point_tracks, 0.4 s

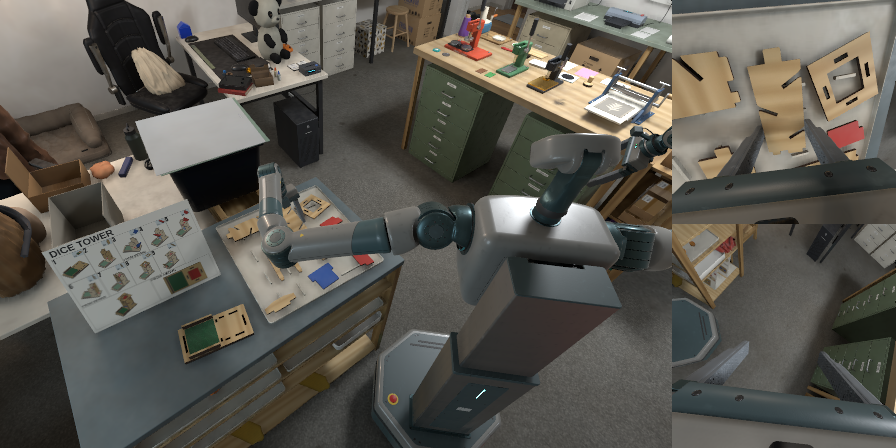R 931 -196 1252, -28 24 93, 52 -78 36, 128. L -171 3 1412, 25 70 67, 82 -52 24, 75. Base. Camera 1087, 2 -66 -75
0: (630.1, 154.1, 1.141)
1: (589.2, 183.6, 1.225)
2: (599.3, 153.9, 1.279)
10: (282.3, 201.7, 1.331)
11: (302.6, 217.6, 1.423)
12: (282.8, 229.8, 1.400)
base: (0.000, 0.000, 0.000)

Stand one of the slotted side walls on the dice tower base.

10: (280.0, 196.0, 1.285)
11: (299.1, 212.7, 1.381)
12: (280.6, 223.7, 1.360)
